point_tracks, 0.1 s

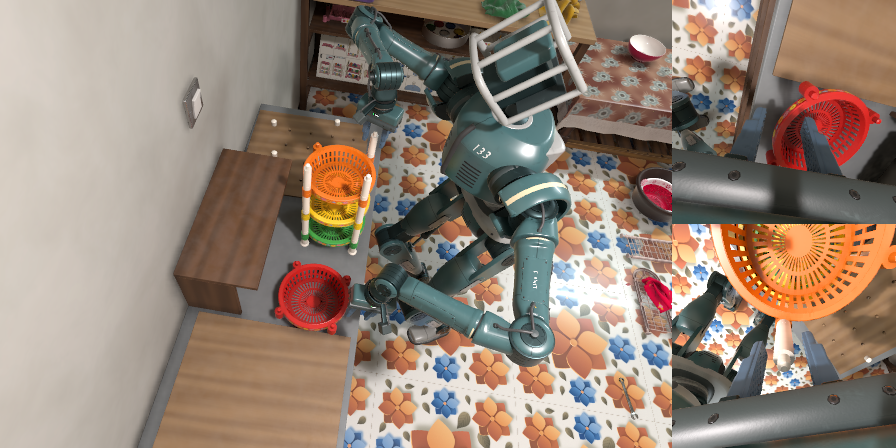R 103 -230 1211, -8 54 84, -87 -45 21, 40. L 58 233 1163, -31 51 80, -95 -23 -22, 40. Base. Camera 1219, 8 -55 -83
0: (380.2, 104.3, 1.110)
1: (382.8, 142.8, 1.204)
2: (363.3, 133.7, 1.217)
10: (375.0, 294.7, 1.068)
11: (346.5, 310.4, 1.157)
12: (367.9, 314.7, 1.170)
base: (0.000, 0.000, 0.000)

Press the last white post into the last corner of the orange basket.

0: (380.8, 90.8, 1.077)
1: (383.4, 131.4, 1.171)
2: (363.2, 122.2, 1.183)
10: (375.1, 294.8, 1.068)
11: (346.6, 310.4, 1.157)
12: (368.0, 314.8, 1.170)
